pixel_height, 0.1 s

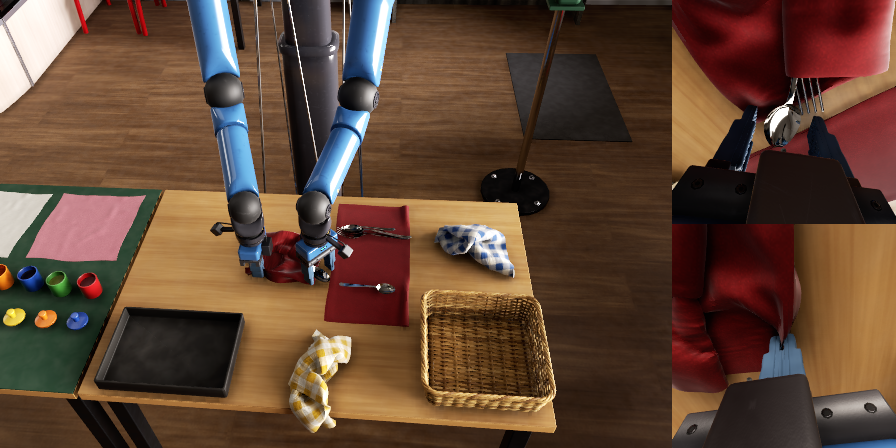R -236 1142 951, 1 100 -1, -10 -1 -100, 3. L -80 1135 939, 0 100 0, 74 0 67, 57. Base. Camera 1156, -2 72 70, 100 3 0

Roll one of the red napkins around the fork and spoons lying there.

R257270010501500500497 L318271019500499500497 B500500500
